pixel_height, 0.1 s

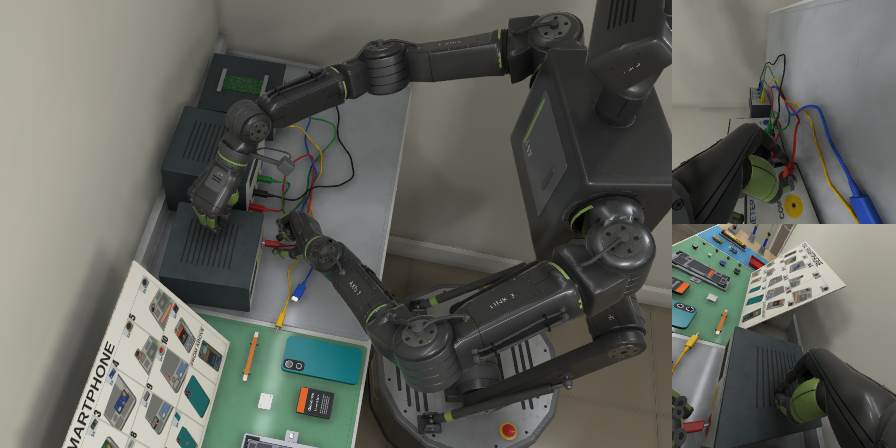R -123 1226 770, -3 100 -4, -57 -5 -82, 0, tips 13 38 123, 17 50 123, 7 45 63, -10 43 56, -22 42 51. L -4 1302 781, -68 72 13, -16 3 -99, 8, tips 15 -31 124, 15 -63 125, 6 -44 71, -10 -40 65, -21 -38 58. Base. Camera 1345, 7 84 54, 100 -8 0

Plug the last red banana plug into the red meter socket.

R219231098500500499500t503504499i500498499m500500500r500500500l500500501 L284245040500500497501t500500500i500500500m500500502r500500500l500499501 B500500500
